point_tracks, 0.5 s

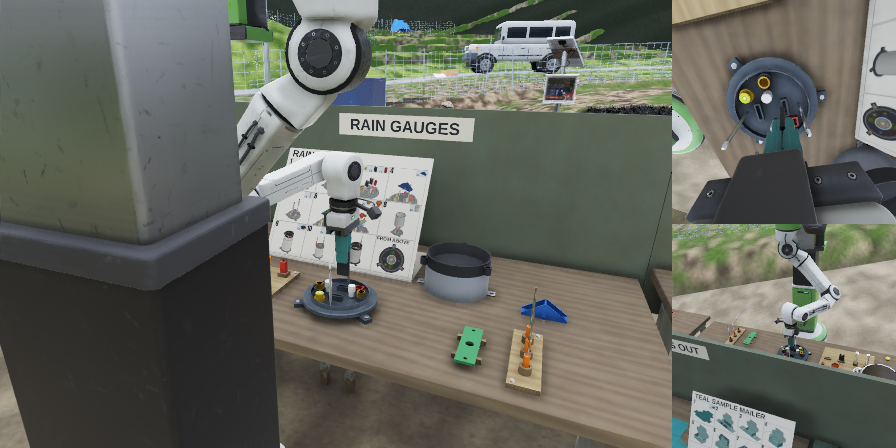R 18 82 1112, 0 95 32, 42 -29 86, 5. Base. Camera 548, 0 -95 -33
0: (342.4, 210.1, 1.073)
1: (340.1, 257.7, 1.101)
2: (344.2, 254.1, 1.123)
base: (0.000, 0.000, 0.000)

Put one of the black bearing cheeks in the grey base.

0: (343.8, 219.5, 1.080)
1: (341.9, 266.2, 1.110)
2: (345.1, 263.2, 1.128)
